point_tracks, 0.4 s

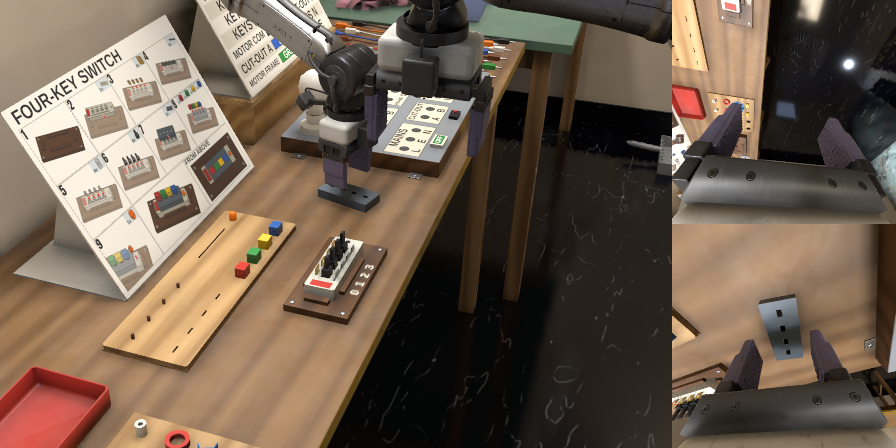R 20 -88 1416, 0 85 53, 56 -44 70, 60. L 93 -96 886, 0 85 53, 94 18 -29, 94. Base. Camera 1528, 0 -85 -53
0: (347.8, 102.6, 1.353)
1: (333.2, 179.5, 1.388)
2: (360.0, 160.3, 1.444)
10: (431.9, 16.5, 0.823)
11: (479.5, 138.4, 0.870)
12: (372.4, 121.7, 0.903)
base: (0.000, 0.000, 0.000)

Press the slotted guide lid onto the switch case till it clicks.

0: (347.9, 106.5, 1.356)
1: (333.4, 183.0, 1.391)
2: (360.2, 163.8, 1.448)
